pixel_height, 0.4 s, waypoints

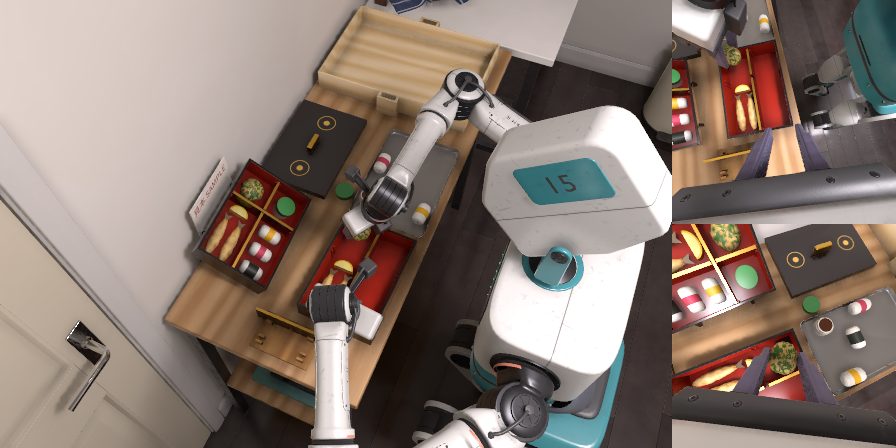R 12 1202 722, -20 93 31, 83 0 55, 50. L 6 1136 470, 17 94 30, 87 0 -49, 41. Camera 1294, -3 85 52, 100 3 0

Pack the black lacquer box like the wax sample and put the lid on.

R356230081499500500499 L357317158
